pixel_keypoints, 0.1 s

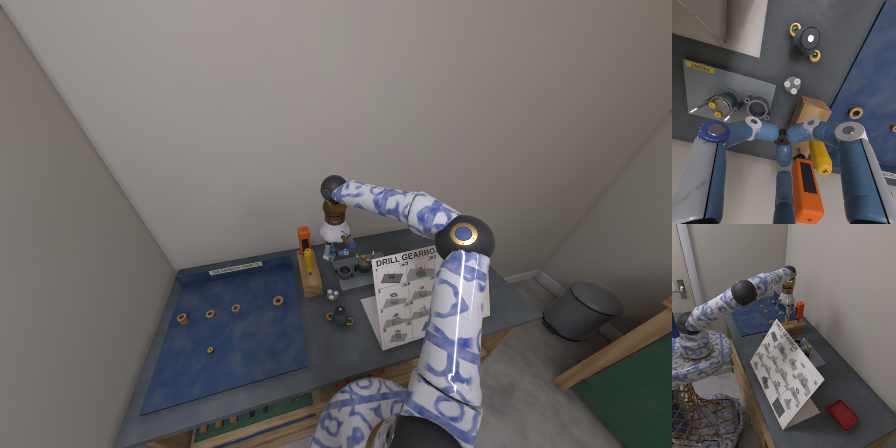R -2 104 751, 1 78 62, -100 2 -1, 11, tips 0 -15 133, 11 6 131, -12 7 132. Base. Camera 753, 0 -79 -61

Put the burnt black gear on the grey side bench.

R484515453488558458482558455t500503498i498499499m504496497 B500500500
